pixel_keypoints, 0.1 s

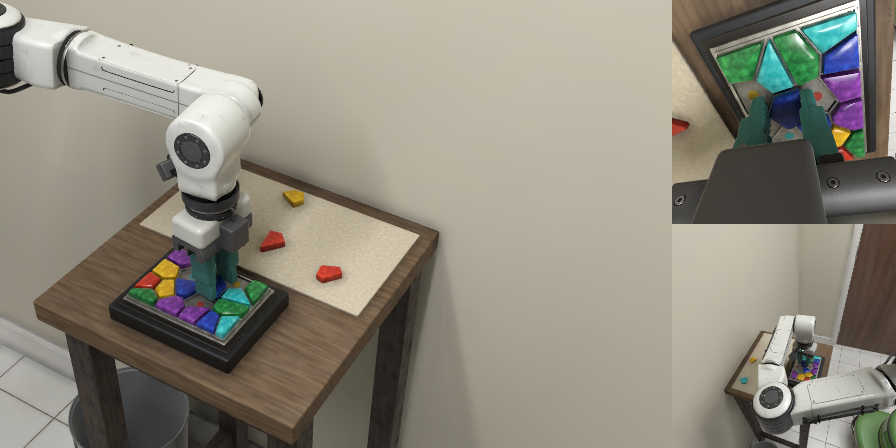R -156 73 1140, -4 78 63, -58 49 -65, 30. Base. Camera 836, 4 -78 -63

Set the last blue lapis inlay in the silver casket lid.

R376478503392572501369598504 B500500500
